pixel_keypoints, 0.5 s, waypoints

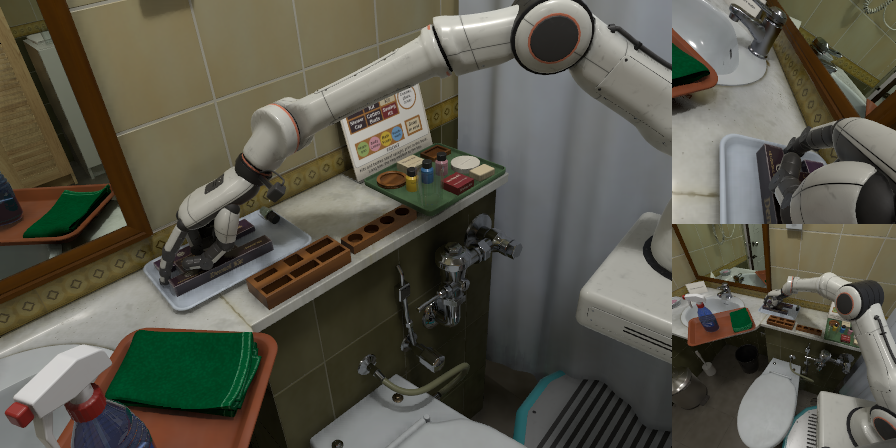R -216 81 959, 0 84 54, -99 6 -9, 0, tips 46 111 134, 41 157 172, 8 57 91, -14 53 83, -31 54 77. Base. Camera 577, -12 -83 -55

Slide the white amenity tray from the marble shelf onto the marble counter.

R339505466355589468344590468t500501500i500500500m500500500r500500500l501499500 B500500500
